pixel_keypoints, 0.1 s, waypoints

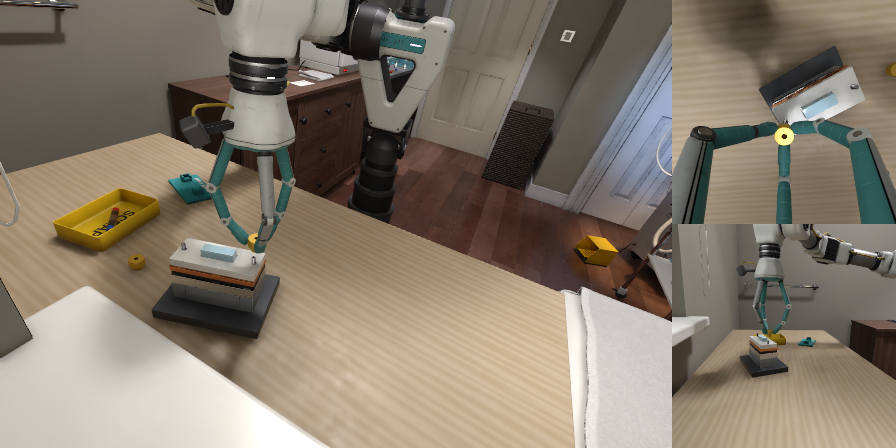R -111 21 477, -14 82 55, -39 -56 73, 18, tips 0 -15 199, 13 8 199, -14 8 199. Base. Camera 1214, 14 -82 -55

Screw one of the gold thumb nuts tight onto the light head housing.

R418403502419528513415513490t500518494i477486490m522487491 B500500500
